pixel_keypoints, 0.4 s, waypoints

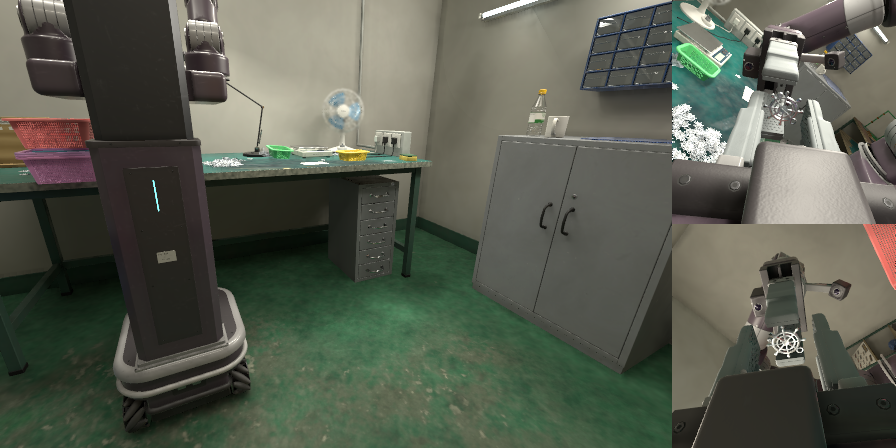R -748 -617 1231, -89 12 -43, 21 97 -15, 50. L -762 -616 1215, 89 -13 43, 40 -23 -89, 36. Base. Camera 963, 2 -95 -32

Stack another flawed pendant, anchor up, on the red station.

R349274501316259503318282502 L270265497307263503308274494 B500500500
